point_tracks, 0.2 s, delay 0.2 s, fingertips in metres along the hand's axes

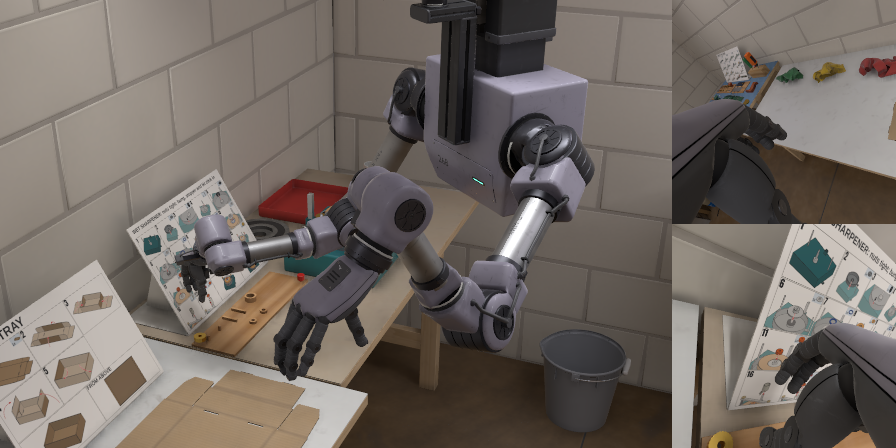R -334 162 2171, 2 90 43, -50 -37 79, 43, tips 14 17 124, 23 76 125, 5 76 125, -11 40 66, -27 37 59. L -18 169 1218, 1 90 43, 89 -20 40, 96, tips 15 12 123, 26 -105 124, 5 -106 125, -16 -106 122, -40 -102 103. Base. Camera 1202, -1 -90 -43
0: (191.2, 246.2, 2.119)
1: (200.6, 296.5, 2.146)
2: (190.7, 285.2, 2.196)
3 thumb: (0.014, 0.017, 0.124)
4 index: (0.023, 0.076, 0.125)
5 middle: (0.005, 0.076, 0.125)
6 ring: (-0.011, 0.040, 0.066)
7 little: (-0.027, 0.037, 0.059)
10: (319.9, 270.2, 1.166)
11: (359.6, 337.8, 1.241)
12: (282.1, 360.2, 1.194)
13 thumb: (0.015, 0.012, 0.123)
14 index: (0.026, -0.105, 0.124)
15 middle: (0.005, -0.106, 0.125)
16 ring: (-0.016, -0.106, 0.122)
17 little: (-0.040, -0.102, 0.103)
base: (0.000, 0.000, 0.000)

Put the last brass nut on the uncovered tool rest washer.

0: (192.3, 271.2, 2.115)
1: (203.5, 320.5, 2.145)
2: (188.9, 310.4, 2.187)
3 thumb: (0.015, 0.018, 0.124)
6 ring: (-0.012, 0.040, 0.065)
10: (319.9, 270.2, 1.166)
11: (359.6, 337.9, 1.241)
12: (282.1, 360.2, 1.194)
